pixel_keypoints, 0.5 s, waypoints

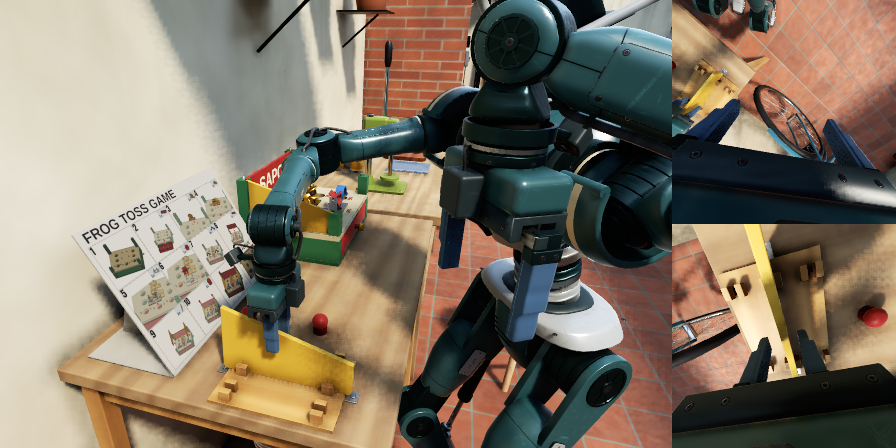R -99 192 716, -1 91 40, 28 -38 88, 36. L 134 58 390, -1 92 40, 24 39 -89, 110. Base. Camera 563, 1 -91 -40

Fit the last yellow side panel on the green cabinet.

R438590512435695510448665509 L664403500 B500500500
